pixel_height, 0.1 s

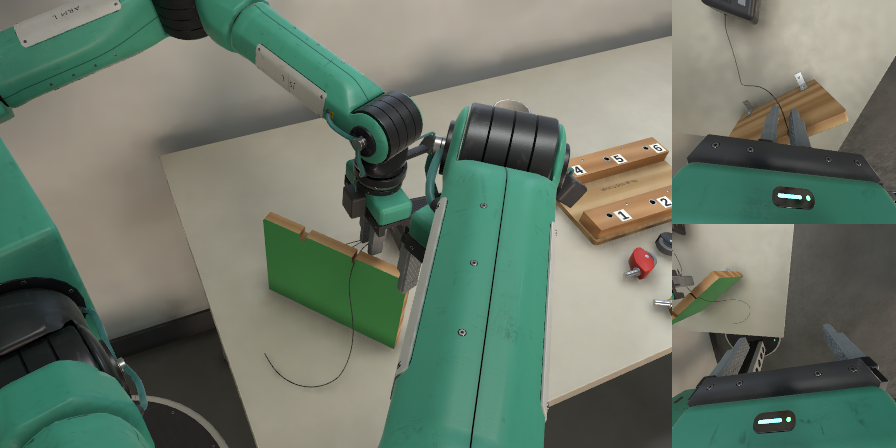R 128 479 318, 0 100 0, 62 0 -78, 110. L 73 645 564, 0 100 -1, 40 -1 -91, 16. Camera 821, 2 73 68, 100 -3 0

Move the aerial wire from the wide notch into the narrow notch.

R449319342500500500500 L372220219500500500500
